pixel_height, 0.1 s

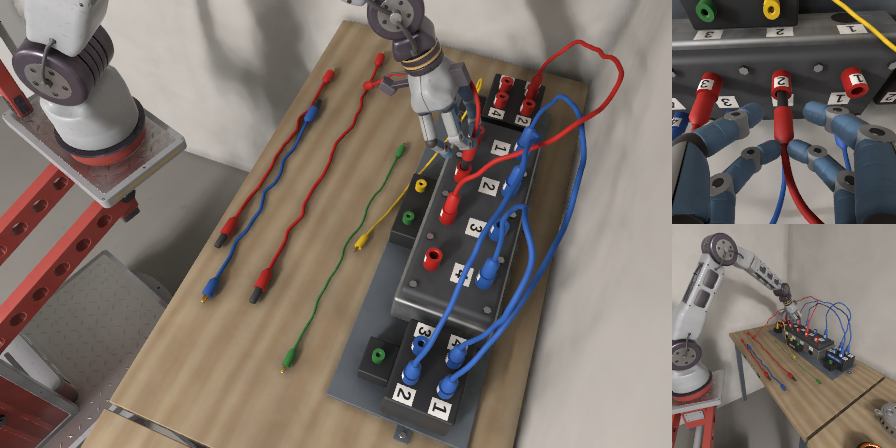R 206 654 576, 50 84 -20, 38 -1 92, 33, tips 18 -25 147, 18 24 147, -18 10 144, -18 -10 144. Base. Camera 852, 0 85 53, 100 -1 0

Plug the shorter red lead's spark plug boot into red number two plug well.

R458143183500500500501t500500500i500500500m500482491r500518491 B500500500
